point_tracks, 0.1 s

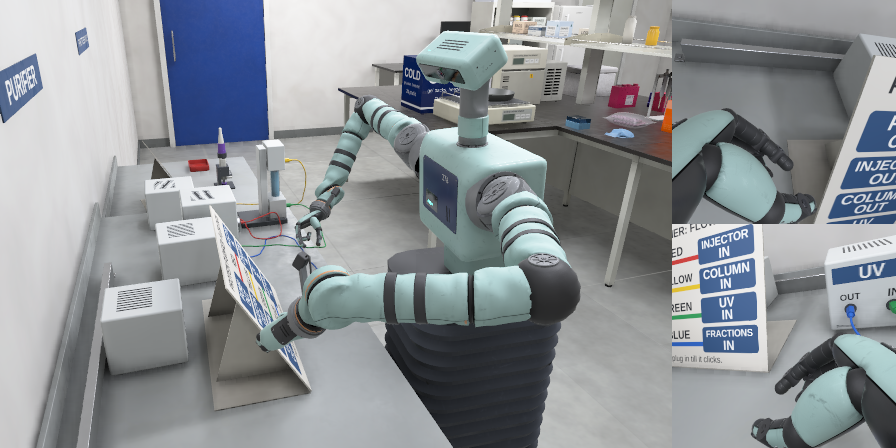R -72 56 1512, 23 82 -53, -97 14 -21, 16, tips 13 19 105, 13 59 105, 5 36 62. L -101 188 921, -6 21 97, 80 -58 18, 15, tips 13 -20 105, 13 -59 105, 6 -36 63. Base. Camera 1582, 1 -92 -39
0: (301.5, 208.6, 1.576)
1: (315.9, 241.6, 1.516)
2: (303.6, 243.4, 1.508)
3: (0.013, 0.019, 0.105)
4: (0.013, 0.059, 0.105)
5: (0.005, 0.036, 0.062)
10: (273.4, 330.7, 0.804)
11: (285.1, 325.6, 0.924)
12: (268.5, 338.1, 0.917)
13: (0.013, -0.020, 0.105)
14: (0.013, -0.059, 0.105)
15: (0.006, -0.036, 0.063)
base: (0.000, 0.000, 0.000)

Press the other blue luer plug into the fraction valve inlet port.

0: (302.5, 210.4, 1.585)
1: (317.7, 244.4, 1.534)
2: (305.8, 246.1, 1.524)
4: (0.013, 0.060, 0.105)
10: (270.3, 342.3, 0.817)
11: (281.0, 335.8, 0.937)
12: (265.4, 348.9, 0.930)
13: (0.013, -0.021, 0.104)
14: (0.013, -0.058, 0.105)
